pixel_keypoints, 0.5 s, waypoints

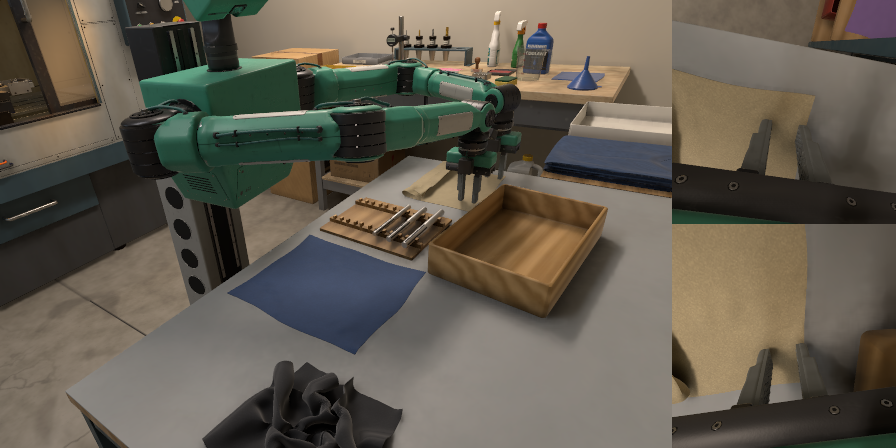R 340 -70 1122, 7 88 47, 82 22 -54, 25. L 450 -144 1242, 7 88 47, 82 22 -53, 25. Base. Camera 514, -6 -88 -48

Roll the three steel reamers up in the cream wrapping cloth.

R634395503 L660366503
